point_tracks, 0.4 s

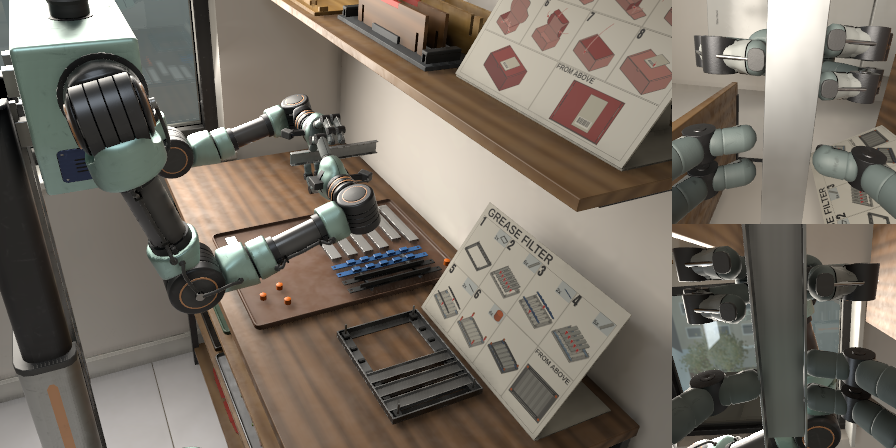R -52 -145 1315, -40 -50 76, -4 84 53, 23, tips 0 -21 129, 12 19 130, -12 19 130. L 3 -150 1324, 40 50 -77, -6 85 52, 33, tips 0 26 130, 12 -24 131, -12 -24 131. Base. Camera 974, 2 -85 -53
0: (333.0, 179.8, 1.223)
1: (310.4, 144.6, 1.304)
2: (309.9, 163.2, 1.327)
3: (0.000, -0.021, 0.129)
4: (0.012, 0.019, 0.130)
5: (-0.012, 0.019, 0.130)
10: (315.1, 130.2, 1.417)
11: (335.8, 163.4, 1.338)
12: (337.3, 140.5, 1.311)
13: (0.000, 0.026, 0.130)
14: (0.012, -0.024, 0.131)
15: (-0.012, -0.024, 0.131)
base: (0.000, 0.000, 0.000)

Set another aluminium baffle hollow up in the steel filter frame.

0: (333.9, 180.8, 1.220)
1: (311.1, 148.7, 1.304)
2: (310.8, 160.9, 1.319)
3: (0.000, -0.014, 0.126)
4: (0.012, 0.012, 0.128)
5: (-0.012, 0.013, 0.128)
10: (312.2, 127.8, 1.430)
11: (332.6, 160.4, 1.352)
12: (334.0, 137.8, 1.324)
13: (0.000, 0.027, 0.130)
15: (-0.012, -0.024, 0.130)
